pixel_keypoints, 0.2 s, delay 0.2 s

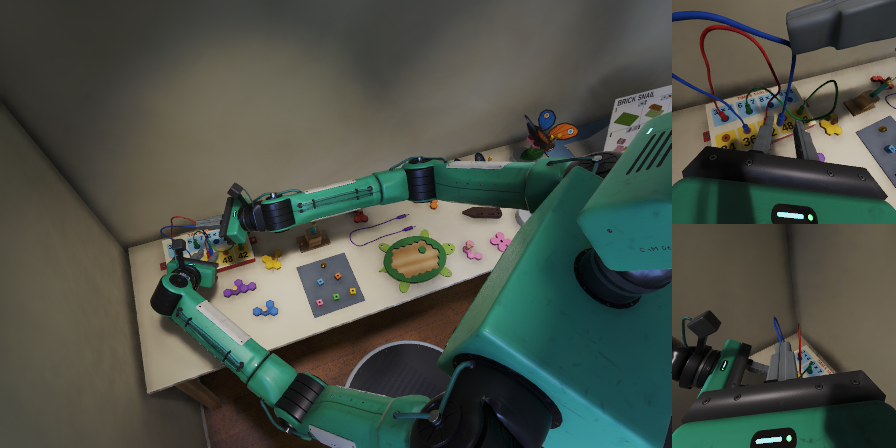R -333 2 986, -95 13 29, 5 -85 53, 0. L -343 85 1058, 7 -33 94, 98 17 -2, 30. Base. Camera 1108, 6 -53 -85

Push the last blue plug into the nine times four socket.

R409490500 L357567531384541529366536528 B500500500
